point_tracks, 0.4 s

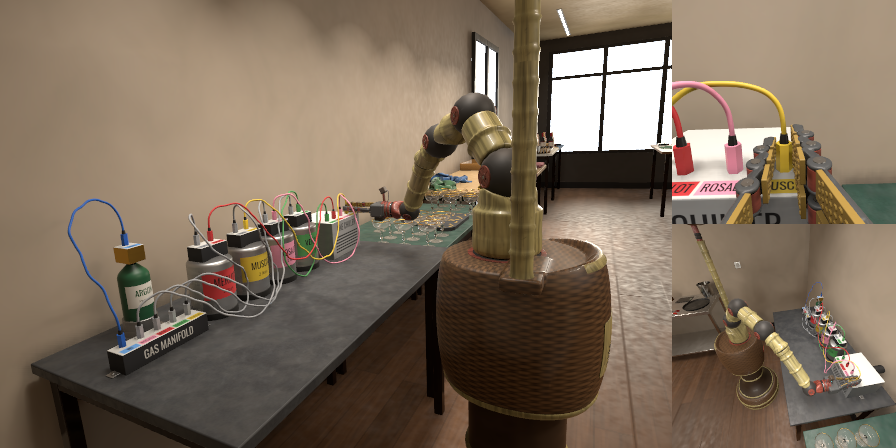R 55 -70 1895, -86 -5 50, 50 -22 84, 16. Base. Camera 1265, -6 -98 -21
0: (373.0, 207.9, 1.835)
1: (345.7, 207.7, 1.880)
2: (349.6, 206.1, 1.911)
base: (0.000, 0.000, 0.000)

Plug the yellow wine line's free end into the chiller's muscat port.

0: (373.1, 207.9, 1.835)
1: (345.0, 208.1, 1.874)
2: (350.6, 206.0, 1.917)
